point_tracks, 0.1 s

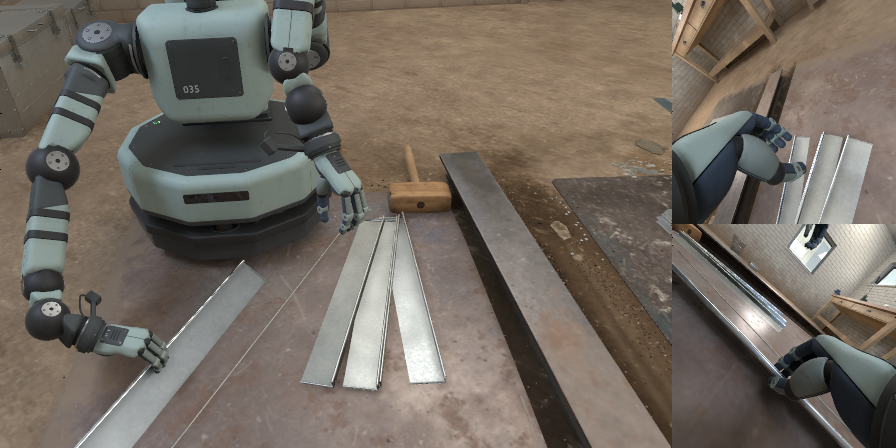R -330 251 975, 43 67 61, 90 -22 -39, 4, tips 13 30 104, 17 48 105, 3 46 105, -10 43 102. L -2 -4 898, -8 87 48, -74 -38 56, 33, tips 12 -17 105, 18 -63 106, 3 -62 105, -10 -64 102. Camera 797, -3 -82 -57
0: (114.3, 322.4, 0.902)
1: (153.3, 358.5, 0.980)
2: (163.3, 357.0, 0.970)
3: (0.013, 0.030, 0.104)
4: (0.017, 0.048, 0.105)
5: (0.003, 0.046, 0.105)
6: (-0.010, 0.043, 0.102)
10: (339.9, 155.1, 0.840)
11: (322.5, 214.8, 0.913)
12: (345.3, 226.5, 0.883)
13: (0.012, -0.017, 0.105)
14: (0.018, -0.063, 0.106)
15: (0.003, -0.062, 0.105)
16: (-0.010, -0.064, 0.102)

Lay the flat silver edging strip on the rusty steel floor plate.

0: (113.9, 325.0, 0.909)
1: (152.8, 360.6, 0.987)
2: (161.0, 359.6, 0.979)
3: (0.013, 0.032, 0.104)
6: (-0.010, 0.044, 0.102)
10: (339.9, 155.1, 0.840)
11: (322.4, 214.7, 0.913)
12: (345.4, 226.5, 0.883)
14: (0.018, -0.063, 0.105)
16: (-0.011, -0.064, 0.102)
